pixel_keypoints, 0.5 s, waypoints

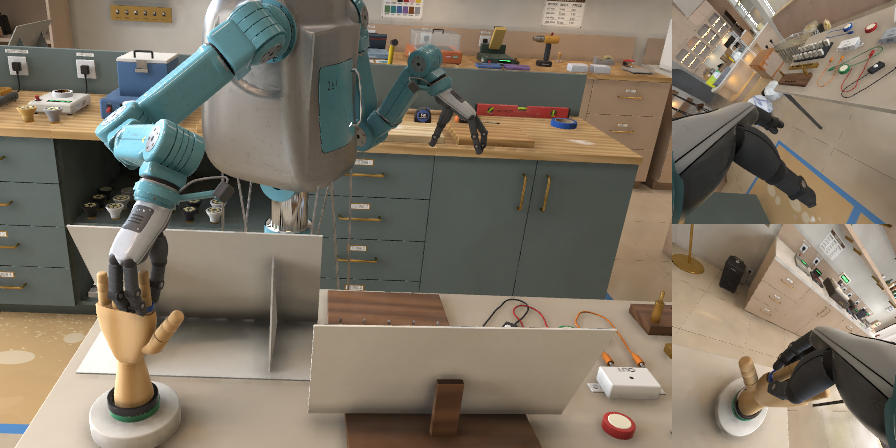R -272 109 874, -3 92 40, -44 35 -83, 17, tips 15 28 125, 23 60 126, 7 60 125. L 298 -195 1535, -5 92 39, -92 -19 33, 96, tips 15 12 123, 21 -106 124, 4 -106 125. Base. Camera 686, 5 -92 -39

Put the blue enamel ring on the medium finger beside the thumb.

R300501502314611495303623509t499504499i500497499m500498499
